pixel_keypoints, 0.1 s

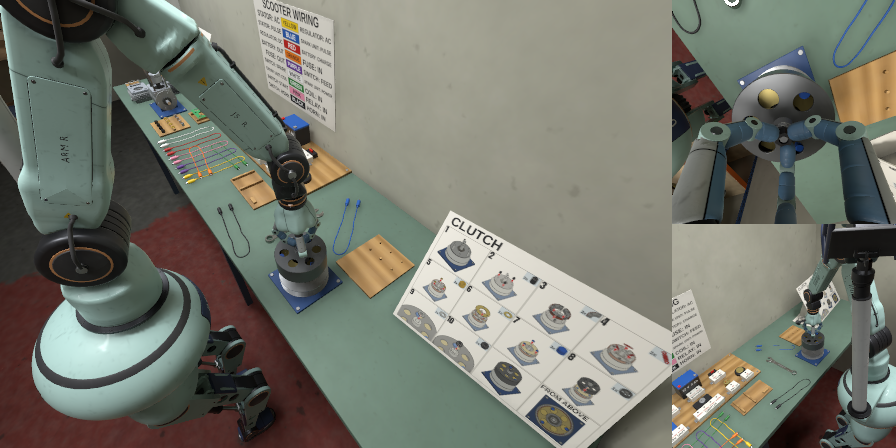R -88 55 759, 1 68 73, 96 21 -21, 14, tips 0 -15 133, 14 5 133, -10 11 133. Base. Camera 736, -2 -68 -73

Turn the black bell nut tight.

R457481499459530497466534500t500515488i475492479m517479480 B500500500
